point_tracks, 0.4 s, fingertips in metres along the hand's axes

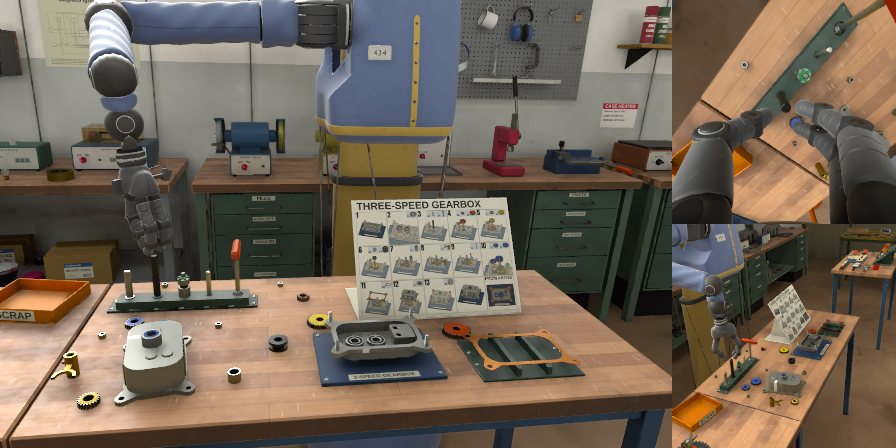R -418 42 1122, 9 96 28, 72 13 -68, 27, tips 0 -25 176, 15 24 178, -15 24 178. Base. Camera 552, 2 -95 -31
0: (137.0, 189.6, 1.088)
1: (142.9, 240.4, 1.137)
2: (152.8, 243.7, 1.106)
3 thumb: (0.000, -0.025, 0.176)
4 index: (0.015, 0.024, 0.178)
5 middle: (-0.015, 0.024, 0.178)
base: (0.000, 0.000, 0.000)

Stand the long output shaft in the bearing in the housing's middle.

0: (137.8, 197.4, 1.088)
1: (143.5, 247.8, 1.138)
2: (153.6, 251.4, 1.106)
3 thumb: (0.000, -0.025, 0.177)
